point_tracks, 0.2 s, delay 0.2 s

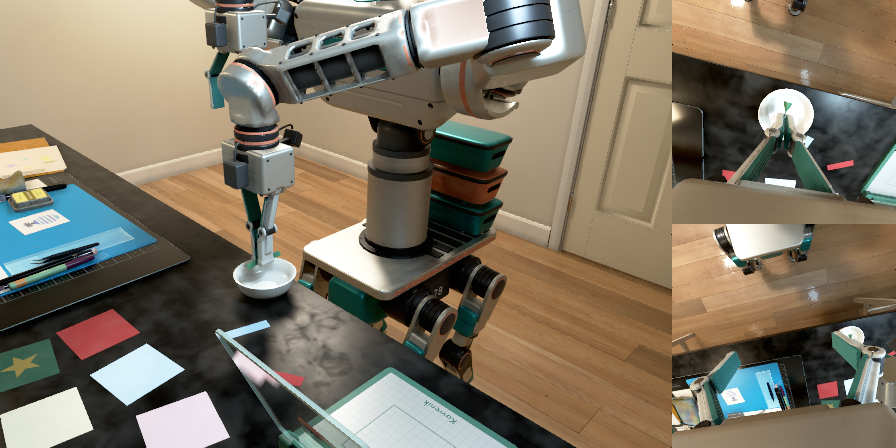R -169 -194 1010, -1 90 44, 69 32 -65, 144. L -115 46 883, -1 90 43, 72 31 -63, 1. Camera 1244, 1 -90 -43
0: (236.5, 45.7, 0.957)
1: (215.8, 106.6, 1.063)
2: (269.3, 124.4, 0.957)
10: (258.0, 181.0, 0.831)
11: (265.9, 254.8, 0.876)
12: (257.2, 250.2, 0.890)

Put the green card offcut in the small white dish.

0: (236.5, 45.8, 0.958)
1: (215.8, 106.7, 1.063)
2: (269.3, 124.5, 0.957)
10: (256.0, 179.9, 0.837)
11: (263.3, 253.1, 0.883)
12: (255.5, 248.6, 0.896)
